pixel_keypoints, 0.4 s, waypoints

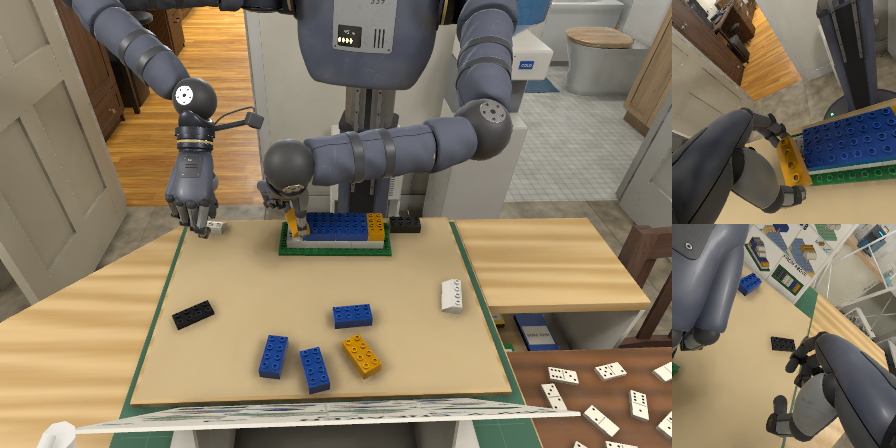R -228 5 788, -2 76 65, 1 65 -76, 18, tips 17 23 106, 17 70 107, 6 44 74, -10 41 66, -21 39 60. L -75 -11 819, 6 72 69, 33 64 -70, 57, tips 15 -11 125, 24 -83 125, 7 -83 125, -10 -43 56, -22 -41 51. Base. Camera 618, 2 -76 -65

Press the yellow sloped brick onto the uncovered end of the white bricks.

R362420500376492503371514498t500501501i500500500m500500500r500500500l500500500 L445414550454505548456474537t504459489i497522496m499520495r500501500l501501501 B500500500
